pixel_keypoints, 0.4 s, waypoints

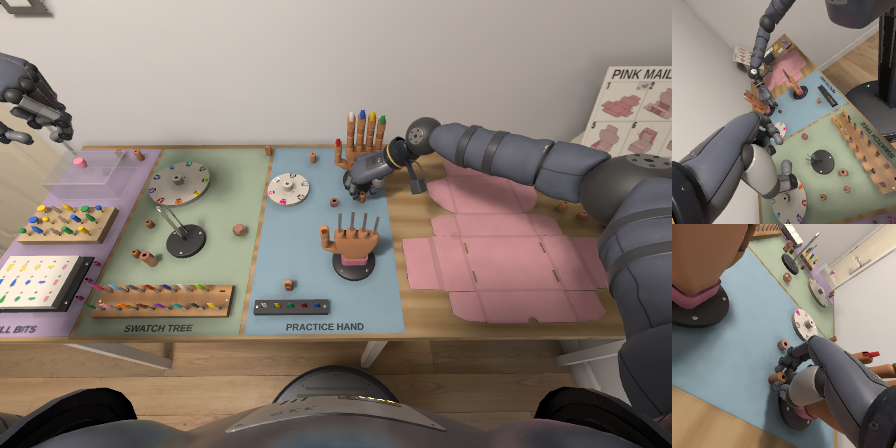R 71 -78 726, 0 42 91, -100 1 -1, 10, tips 15 34 124, 24 60 125, 6 59 125, -10 41 61, -21 40 56. L -410 -115 399, 0 56 83, -100 8 -5, 14, tips 17 -26 106, 17 -68 108, 7 -44 74, -10 -40 66, -21 -39 60. Base. Head 0 56. Camera 590, 0 -56 -83

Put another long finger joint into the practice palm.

R532400469531445474523445474t500505499i499498499m500498499r500500500l500500500 L130246500200380500229378500t500500500i500500500m500500500r500500500l500500500 B500500500
